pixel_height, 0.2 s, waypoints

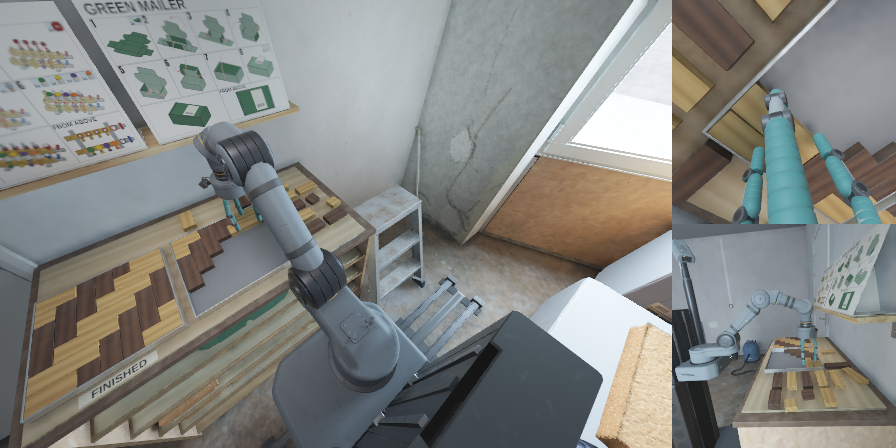R -332 608 560, 0 100 -1, 61 0 -79, 77. Base. Camera 659, 0 75 66, 100 0 0

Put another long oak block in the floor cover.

R248213064500500500500 B500500500
